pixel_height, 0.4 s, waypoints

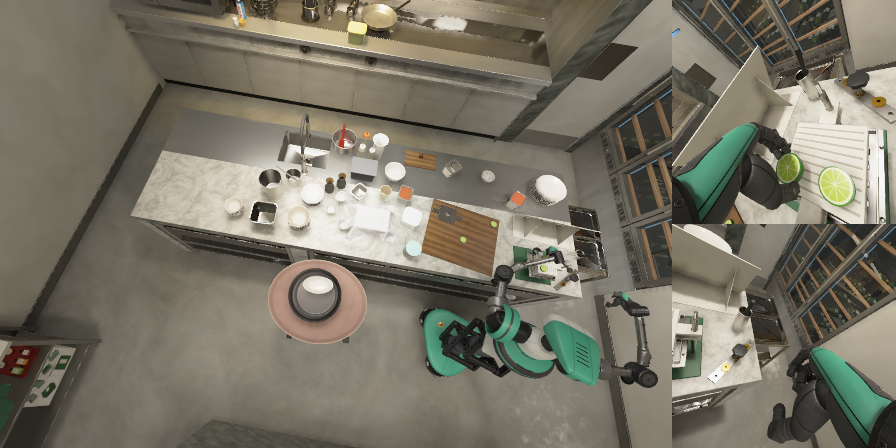R 1681 1606 193, 0 100 -1, 77 1 63, 26, tips 16 18 107, 16 76 107, 6 43 75, -10 40 66, -21 39 59. L 1482 1735 479, -1 100 1, -82 0 -58, 40, tips 15 -19 124, 24 -73 125, 6 -73 125, -10 -42 56, -22 -42 51. Base. Camera 1925, 5 93 37, 100 -5 0

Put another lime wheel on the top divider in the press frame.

R608299319500500500499t500500500i500500500m500500500r500500500l500500500 L543258168497500499485t501494500i499502499m500502499r500500500l500500500 B500500500
